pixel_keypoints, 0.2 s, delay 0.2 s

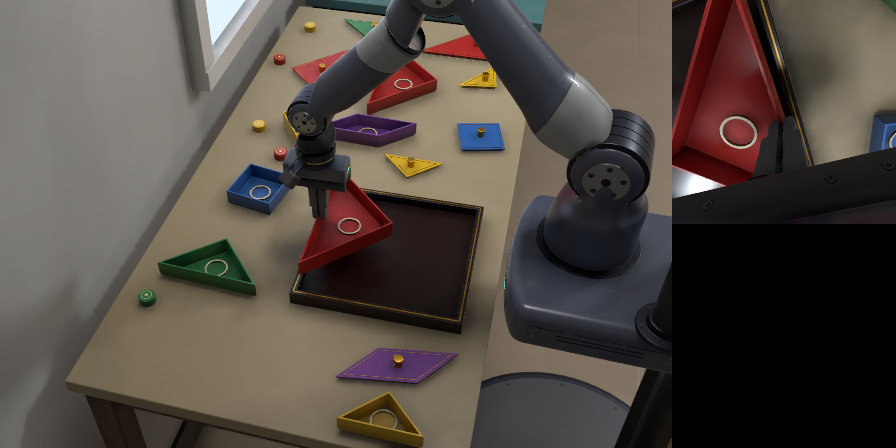R -29 -24 1463, 4 73 68, -97 -14 21, 3. Base. Camera 1075, -2 -73 -68

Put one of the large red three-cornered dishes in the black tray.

R479404502487482502478480502 B500500500
